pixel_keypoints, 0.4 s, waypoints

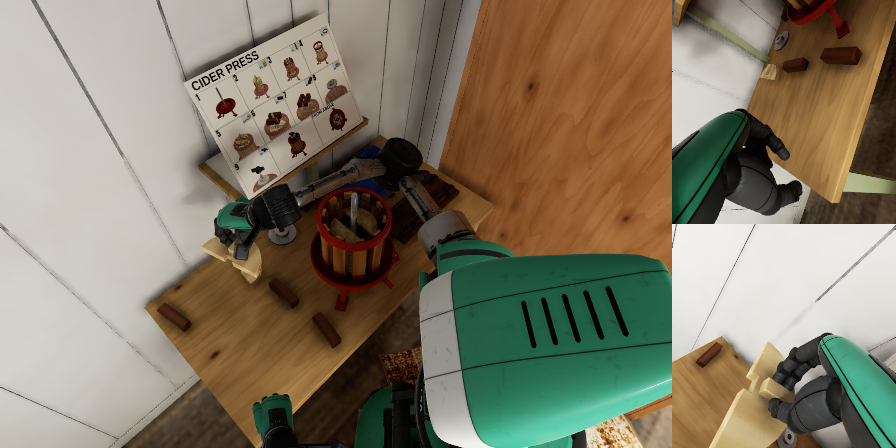R -213 41 898, -10 55 83, -88 -43 17, 13, tips 15 34 124, 23 62 125, 6 61 125, -10 43 56, -22 42 51. L -127 428 901, -22 59 78, 15 81 -57, 15, tips 15 -26 125, 15 -68 126, 6 -44 74, -10 -40 66, -22 -39 60. Base. Camera 1168, -1 -60 -80

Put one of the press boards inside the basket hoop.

R396478500405529502397523499t502518494i499492497m499491496r500500500l500500500 L449772501441803503440783499t500501500i500501500m500500500r500499499l500500500 B458478426
